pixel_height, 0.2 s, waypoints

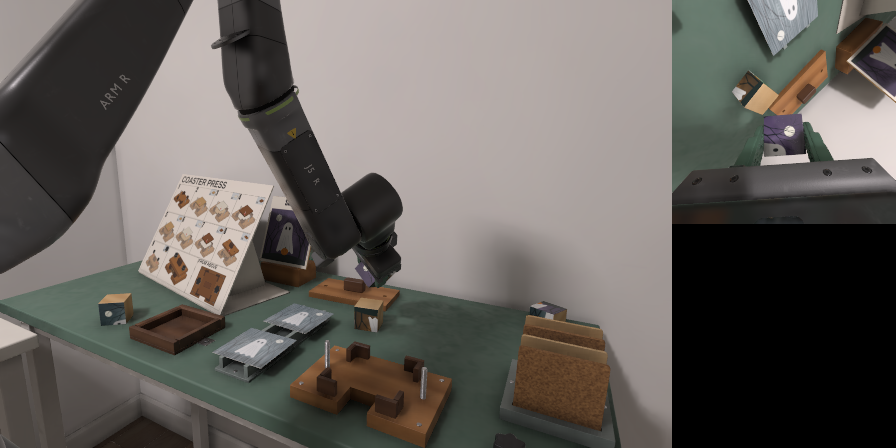R 69 242 732, 9 67 74, -54 -59 60, 47. Base. Camera 366, 0 20 98, 100 -1 0

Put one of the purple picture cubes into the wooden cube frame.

R352266129499505518490 B500500500
